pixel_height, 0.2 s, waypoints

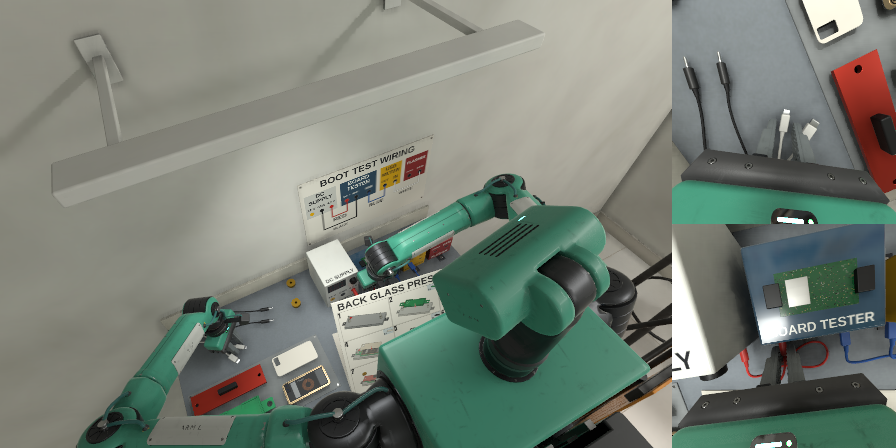R 61 1059 626, -7 98 17, 89 -1 45, 9. L -351 1094 459, 20 98 -3, -17 0 -99, 23. Base. Camera 1108, -4 77 64, 100 5 0

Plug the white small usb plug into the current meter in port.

R372285049500500500491 L235344018500500500489 B500500500
